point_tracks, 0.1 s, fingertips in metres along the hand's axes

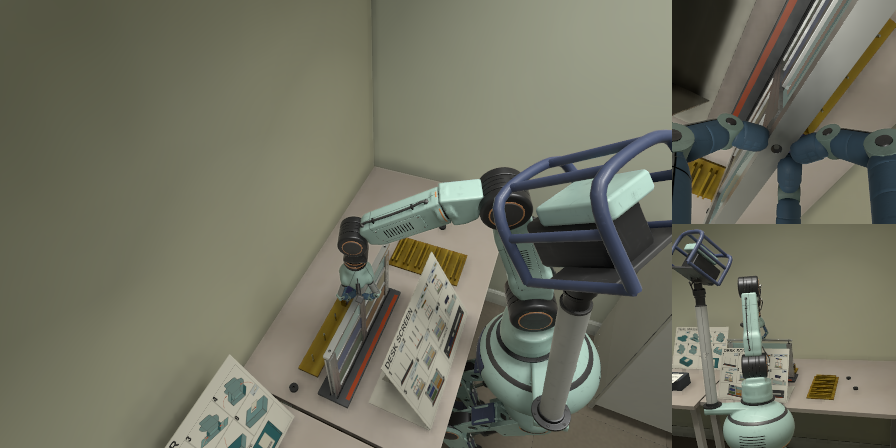R 62 203 1213, 8 69 72, -89 -27 36, 14, tips 0 -20 132, 8 9 129, -8 9 129. Base. Camera 1266, -8 -69 -72
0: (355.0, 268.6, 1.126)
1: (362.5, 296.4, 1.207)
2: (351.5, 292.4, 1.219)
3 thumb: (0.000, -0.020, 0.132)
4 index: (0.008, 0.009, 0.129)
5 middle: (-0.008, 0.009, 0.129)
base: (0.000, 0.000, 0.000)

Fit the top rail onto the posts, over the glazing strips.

0: (355.4, 271.1, 1.132)
1: (360.3, 297.5, 1.216)
2: (354.0, 295.2, 1.223)
3 thumb: (0.000, -0.011, 0.126)
4 index: (0.005, 0.003, 0.125)
5 middle: (-0.004, 0.002, 0.125)
